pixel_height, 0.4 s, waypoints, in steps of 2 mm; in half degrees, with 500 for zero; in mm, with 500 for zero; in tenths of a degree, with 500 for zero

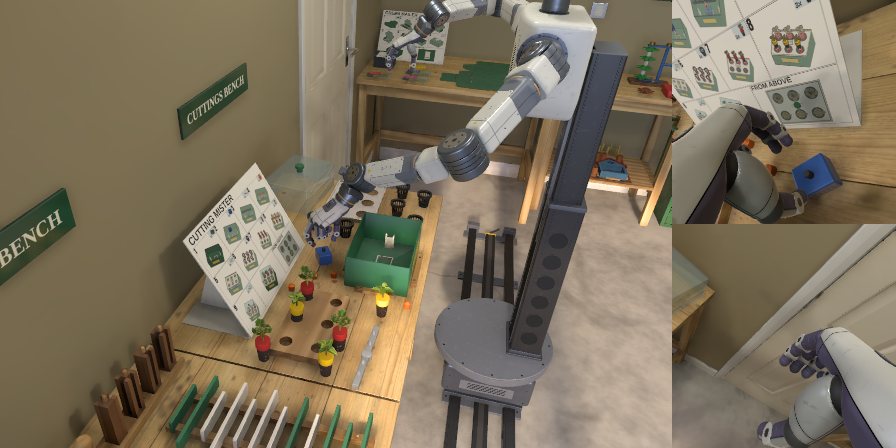R 253 586 1976, 0 100 0, -97 0 26, 65, tips 14 7 125, 21 87 125, 4 87 125, -12 88 122, -27 88 109. L -16 891 1297, 0 100 0, 95 0 32, 49, tips 15 -15 124, 24 -79 125, 7 -79 125, -10 -40 66, -22 -39 59. Base. Camera 1771, 1 54 84, 100 -2 0

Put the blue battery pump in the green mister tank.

R400067593500500500500t500500500m500500500r500500500l500502500 L323252416500500500499t500500500i500500499m500500500r500500501l500500500
